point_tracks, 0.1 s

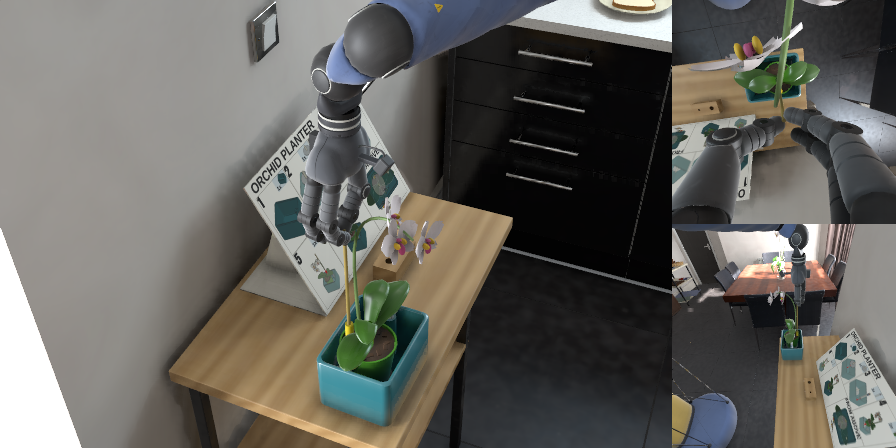R 5 6 1339, 0 79 61, -60 49 -64, 2, tips 0 -10 175, 15 9 175, -15 20 178. Base. Camera 1206, -4 -77 -64
0: (338.3, 160.7, 1.266)
1: (342.5, 223.6, 1.346)
2: (333.8, 230.7, 1.332)
3: (0.000, -0.010, 0.175)
4: (0.015, 0.009, 0.175)
5: (-0.015, 0.020, 0.178)
base: (0.000, 0.000, 0.000)

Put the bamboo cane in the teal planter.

0: (338.7, 160.8, 1.266)
1: (342.6, 223.8, 1.345)
2: (334.4, 230.5, 1.332)
3: (0.000, -0.008, 0.175)
4: (0.015, 0.005, 0.173)
